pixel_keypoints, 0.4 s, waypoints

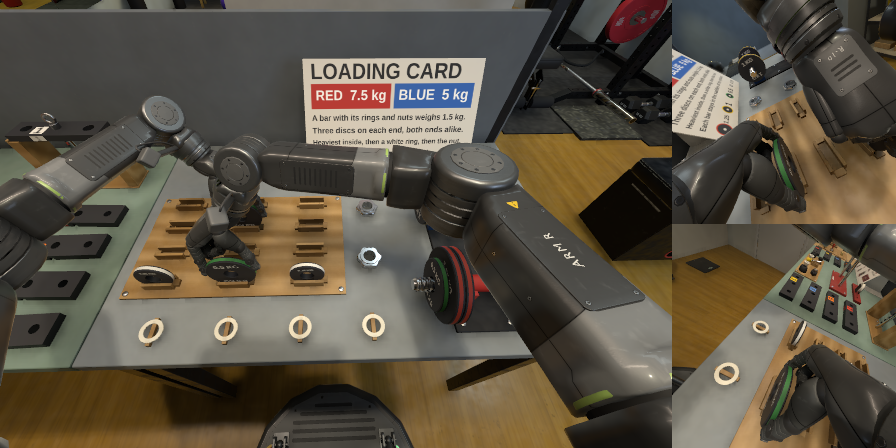R -207 82 515, 14 78 61, -99 11 10, 61, tips 15 -7 124, 15 94 127, 7 44 64, -10 41 57, -21 40 52. L -213 -26 603, 1 79 61, -100 3 -2, 59, tips 14 2 126, 16 -98 126, 7 -44 64, -10 -41 57, -22 -41 51. Base. Head -2 47. Camera 1322, 1 -61 -79

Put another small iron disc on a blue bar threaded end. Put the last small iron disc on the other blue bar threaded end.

R397442419437532424403530434t502537501i501474501m500500499r499501499l500501499 L403385451403470453433462466t501469501i501535501m500499499r500498499l500499499 B500500500
